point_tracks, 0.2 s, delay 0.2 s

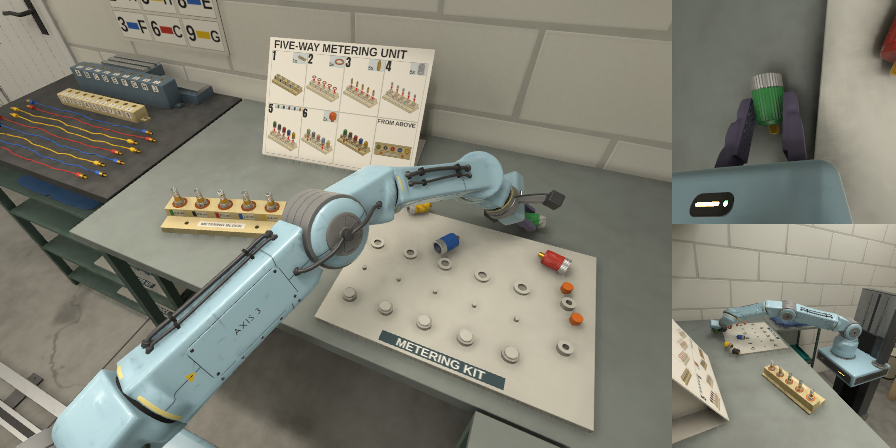R 398 0 780, 77 43 47, -20 87 -45, 28. Base. Camera 599, -5 -71 -70
0: (495.0, 195.8, 0.723)
1: (527.7, 212.8, 0.791)
2: (528.3, 233.0, 0.769)
base: (0.000, 0.000, 0.000)

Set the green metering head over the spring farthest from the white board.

0: (490.2, 165.0, 0.675)
1: (521.2, 189.3, 0.747)
2: (521.0, 206.5, 0.729)
